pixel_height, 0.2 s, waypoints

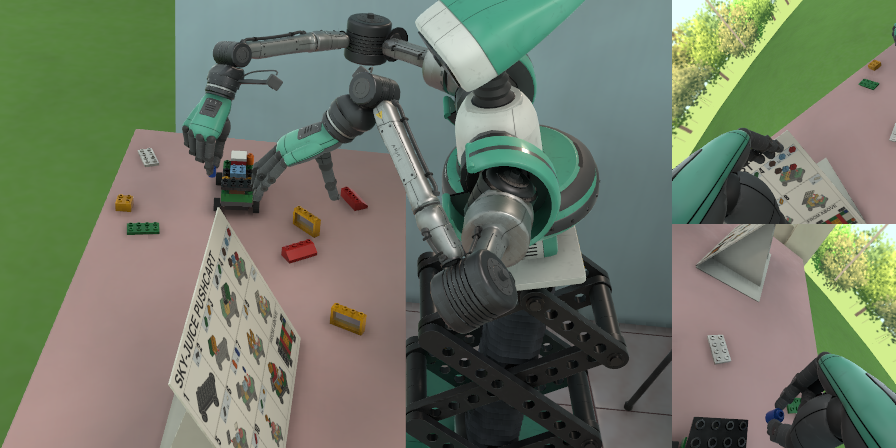R -153 1125 1811, -1 100 -2, -37 -2 -93, 5, tips 15 31 124, 16 57 126, 6 44 66, -10 42 59, -22 41 54. L 14 929 1441, 0 100 0, 100 0 -6, 96, tips 15 12 123, 21 -106 124, 4 -106 125, -12 -107 122, -28 -104 102. Base. Camera 1251, 5 57 82, 100 -8 0

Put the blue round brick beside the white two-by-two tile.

R217148131499485499495t501506498i501493498m500500500r500500500l501500500 L296189322 B500500500
